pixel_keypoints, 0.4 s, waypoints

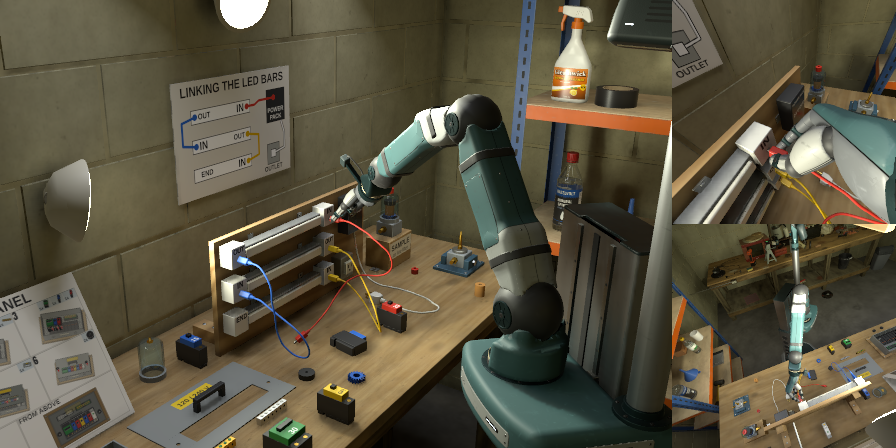R 3 -17 1789, -70 61 38, 40 -12 91, 1, tips 16 36 124, 16 59 126, 7 45 63. Base. Camera 822, 0 -94 -33

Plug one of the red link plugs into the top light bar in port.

R530442502496488503497488500t504523490i505473489m500500500
